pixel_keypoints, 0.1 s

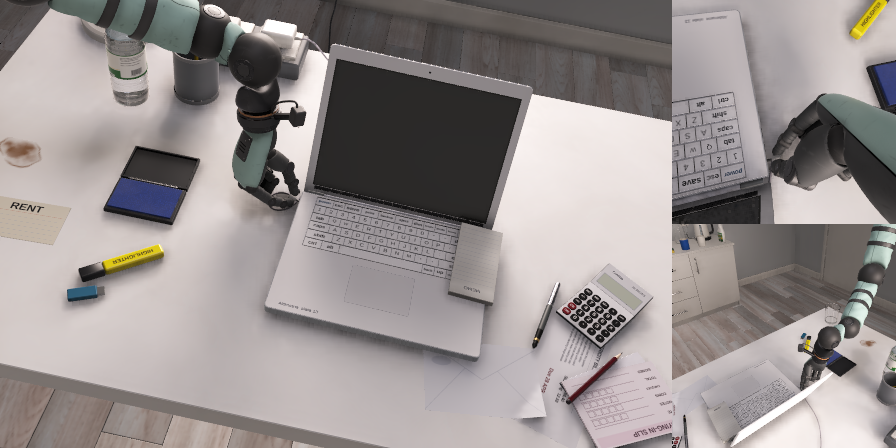R -75 -47 1215, 51 45 73, -67 75 1, 0, tips 15 38 124, 21 55 125, 5 45 65, -12 42 58, -28 40 53. Base. Camera 1628, 11 -66 -74

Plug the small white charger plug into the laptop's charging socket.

R408398500457448500449462500t502505498i500495498m500500499r500500500l500500500 B500500500
